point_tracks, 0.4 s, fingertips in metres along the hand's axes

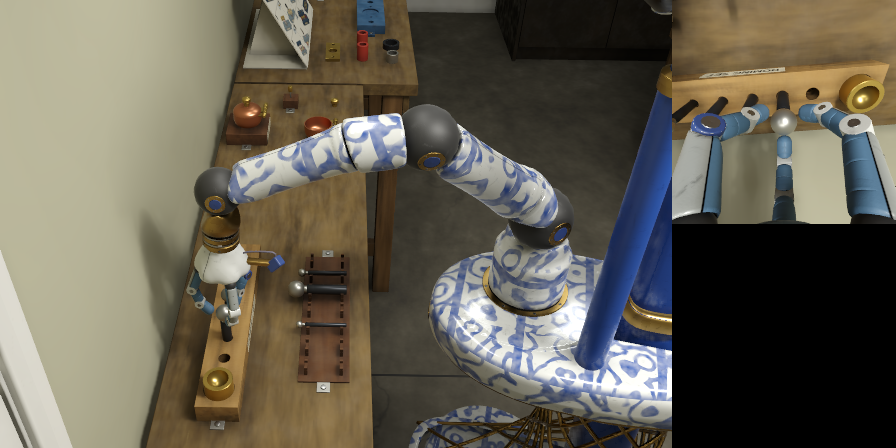R -193 147 1307, -5 78 62, -57 48 -66, 37, tips 0 -26 146, 23 13 146, -23 14 147. Base. Camera 1060, 1 -77 -63
0: (221.0, 255.0, 1.233)
1: (234.6, 298.4, 1.326)
2: (212.8, 316.5, 1.288)
3 thumb: (0.000, -0.026, 0.146)
4 index: (0.023, 0.013, 0.146)
5 middle: (-0.023, 0.014, 0.147)
base: (0.000, 0.000, 0.000)

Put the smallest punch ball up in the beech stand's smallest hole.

0: (219.6, 241.8, 1.214)
1: (233.6, 286.8, 1.307)
2: (211.5, 304.8, 1.270)
3 thumb: (0.000, -0.026, 0.147)
4 index: (0.022, 0.013, 0.146)
